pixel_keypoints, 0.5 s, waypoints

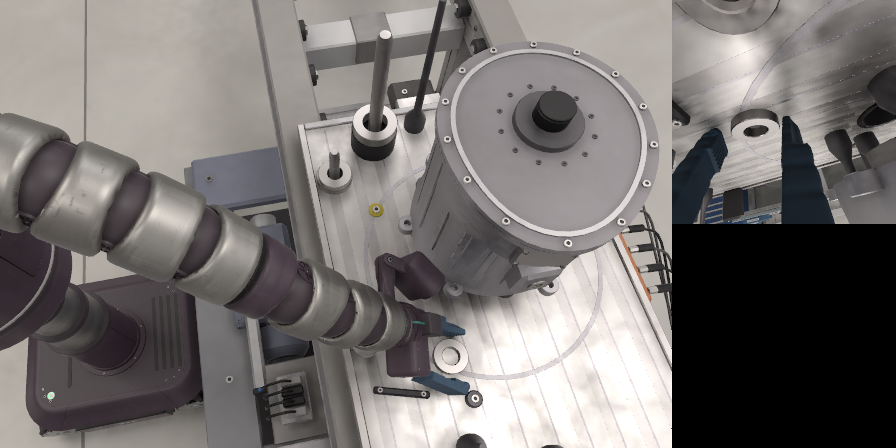R 201 192 885, 61 24 75, -2 -95 33, 76. Camera 906, 0 -42 -91

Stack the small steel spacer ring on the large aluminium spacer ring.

R582657500619705502614629498
